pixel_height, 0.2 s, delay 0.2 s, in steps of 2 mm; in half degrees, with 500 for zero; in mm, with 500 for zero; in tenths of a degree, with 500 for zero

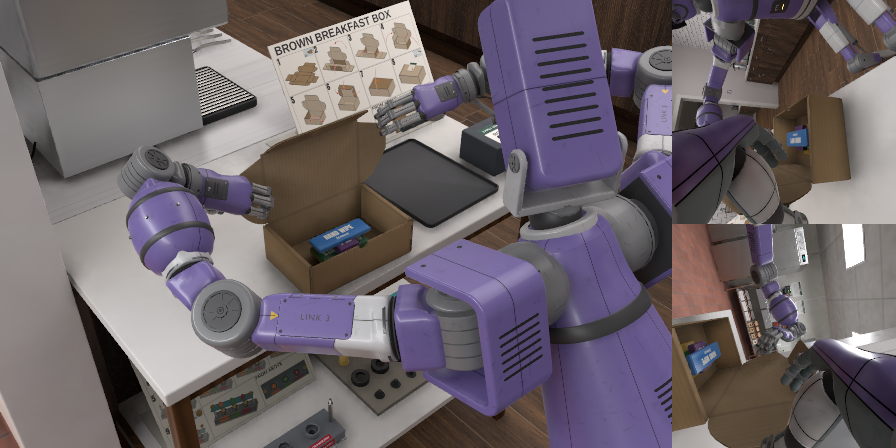R 104 714 1246, -74 64 22, -55 -39 -74, 64, tips 15 8 124, 21 86 125, 4 86 125, -13 86 122. L -182 774 1063, 11 73 68, -99 2 14, 64, tips 15 -7 124, 21 -87 125, 4 -86 125, -12 -87 121. Base. Camera 1783, -1 60 80, 100 2 0

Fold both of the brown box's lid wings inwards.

R396135523529459482501t500500500i500500500m500500500 L240210504500500500499t500500500i500500500m501500500r500500500 B500500500
